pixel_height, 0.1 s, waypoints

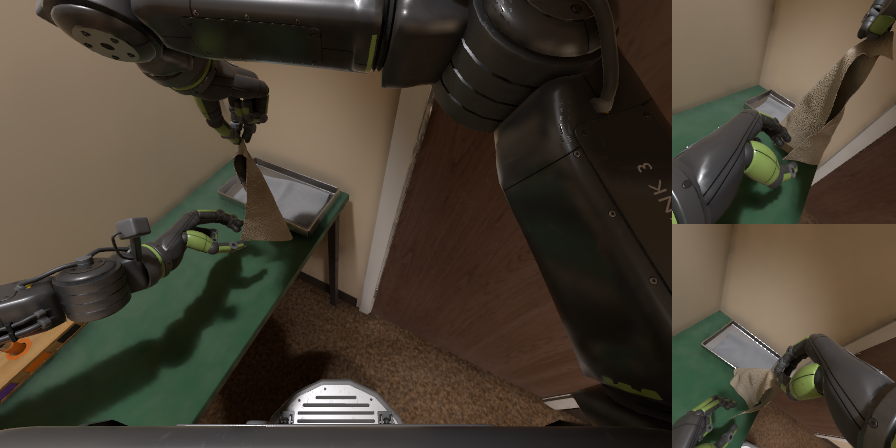R -152 246 360, -7 100 4, 37 -1 93, 0, tips 16 46 121, 24 55 123, 6 58 123, -10 43 56, -22 42 51. L -191 426 306, 76 58 30, 37 -1 -93, 32, tips 15 -24 124, 24 -70 126, 6 -70 125, -10 -40 66, -21 -39 60. Base. Head 0 52. Camera 553, 0 79 62, 100 0 0

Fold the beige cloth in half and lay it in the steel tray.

R236137308500499501500t500504499i499498499m500498499r500499501l501499501 L244233123500500500501t500500500m500500500r500500500l501500499 B500500500 E495497
